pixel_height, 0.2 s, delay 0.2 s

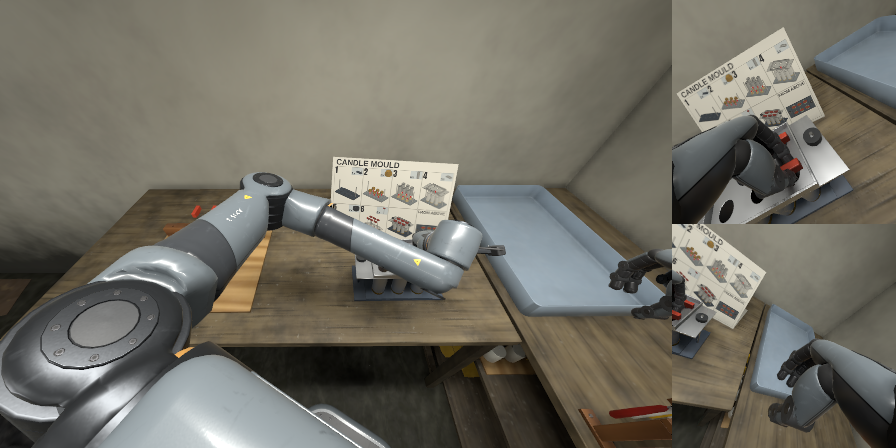R 499 351 180, 1 100 -2, 33 1 94, 34, tips 17 22 123, 26 72 125, 6 72 124, -13 40 66. L 249 494 355, 14 99 -3, 3 -4 -100, 8, tips 17 -34 124, 24 -58 125, 6 -59 124, -14 -42 56. Base. Head 27 45. Camera 646, 0 70 71, 100 0 0

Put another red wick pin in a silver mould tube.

R633297295500500500501t500499500i500500500r500499500 L428261150494500500492t502490497i499507498m500504498r500501501 B500500500
